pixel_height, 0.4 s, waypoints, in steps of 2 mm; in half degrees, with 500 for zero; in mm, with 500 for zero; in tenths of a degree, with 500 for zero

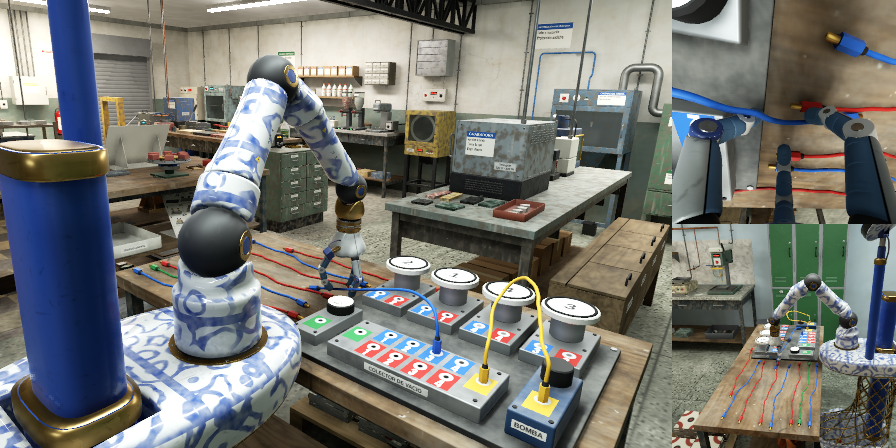R 33 465 1117, -3 100 5, -50 -6 86, 53, tips 0 -35 147, 30 18 146, -29 17 147. Base. Camera 1363, 1 26 96, 100 -3 0

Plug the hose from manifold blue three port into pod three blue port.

R338257483500500500501t500500500i500500500m500500500 B500500500
